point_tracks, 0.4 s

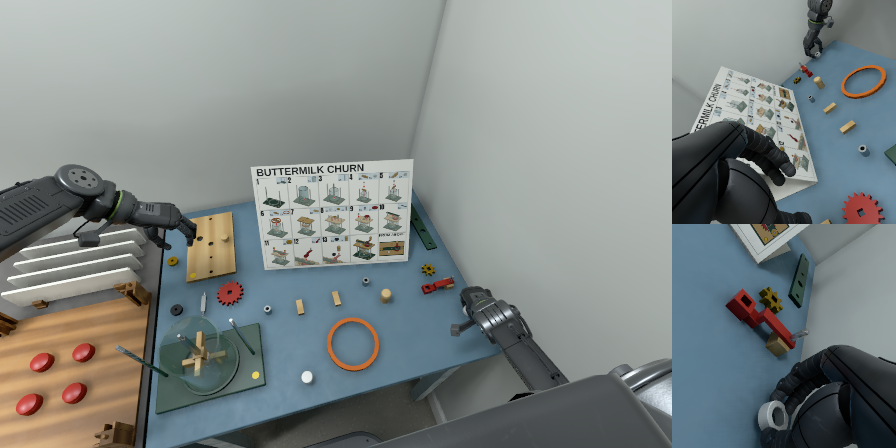R 346 223 824, 24 59 77, -3 -79 61, 19, tips 12 24 104, 20 56 105, 5 56 105, -8 34 53, -17 33 48. L -337 40 677, 5 64 76, -95 27 -17, 31, tips 12 -17 105, 20 -61 105, 6 -61 105, -8 -34 55, -18 -33 50. Base. Camera 811, 0 -62 -79
0: (472.6, 289.0, 0.732)
1: (470.4, 316.2, 0.812)
2: (466.1, 301.9, 0.836)
3: (0.012, 0.024, 0.104)
4: (0.020, 0.056, 0.105)
5: (0.005, 0.056, 0.105)
6: (-0.008, 0.034, 0.053)
7: (-0.017, 0.033, 0.048)
10: (149.3, 203.1, 0.585)
11: (164.7, 245.4, 0.672)
12: (189.4, 238.6, 0.681)
13: (0.012, -0.017, 0.105)
14: (0.020, -0.061, 0.105)
15: (0.006, -0.061, 0.105)
16: (-0.008, -0.034, 0.055)
17: (-0.018, -0.033, 0.050)
base: (0.000, 0.000, 0.000)

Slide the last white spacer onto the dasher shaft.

0: (475.8, 285.3, 0.716)
1: (472.3, 310.5, 0.801)
2: (469.6, 301.6, 0.815)
3: (0.013, 0.033, 0.102)
4: (0.019, 0.049, 0.104)
5: (0.005, 0.052, 0.103)
6: (-0.008, 0.034, 0.051)
7: (-0.017, 0.033, 0.045)
10: (149.1, 203.1, 0.585)
11: (164.6, 245.4, 0.672)
12: (189.3, 238.6, 0.681)
13: (0.013, -0.017, 0.105)
14: (0.020, -0.061, 0.106)
16: (-0.009, -0.034, 0.055)
